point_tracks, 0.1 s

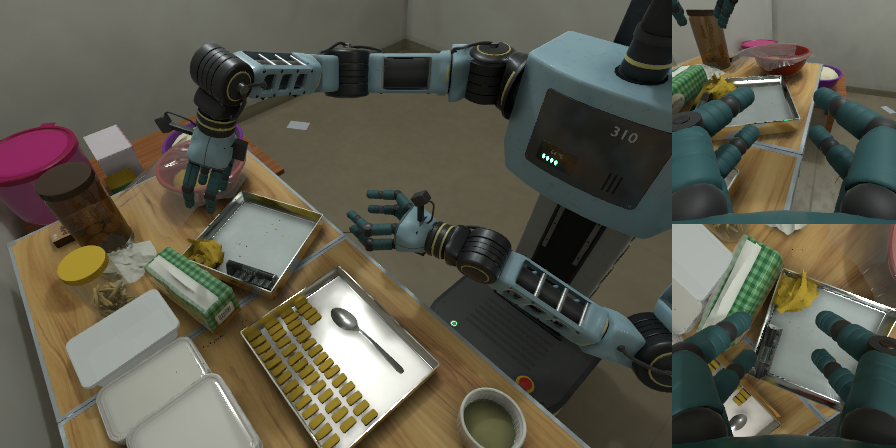R -229 -57 702, -31 70 64, 8 -65 75, 50, tips 18 -33 131, 19 33 131, -19 33 131, -19 -33 131. L 53 -21 728, -81 -32 49, 57 -62 54, 46, tips 19 31 131, 19 -31 131, -19 -30 131, -19 30 131. Camera 656, -6 -68 -73
0: (213.7, 134.0, 0.625)
1: (199.5, 203.2, 0.675)
2: (212.3, 179.9, 0.728)
3: (0.018, -0.033, 0.131)
4: (0.019, 0.033, 0.131)
5: (-0.019, 0.033, 0.131)
6: (-0.019, -0.033, 0.131)
10: (423.6, 233.5, 0.669)
11: (373.2, 201.2, 0.746)
12: (354.2, 222.7, 0.711)
13: (0.019, 0.031, 0.131)
14: (0.019, -0.031, 0.131)
15: (-0.019, -0.030, 0.131)
16: (-0.019, 0.030, 0.131)

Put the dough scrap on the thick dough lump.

done
